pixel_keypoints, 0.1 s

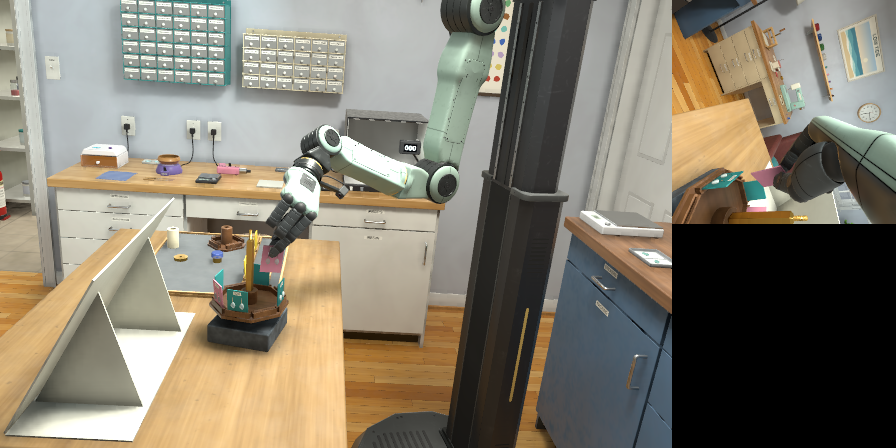R -119 46 1110, -57 82 -2, 24 15 -96, 0, tips 20 49 148, 22 65 150, 8 54 76, -14 51 68. Base. Camera 601, 6 -95 -31

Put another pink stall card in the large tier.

R463476498431554486435557487t501509497i502491496m500499500r500500500 B500500500
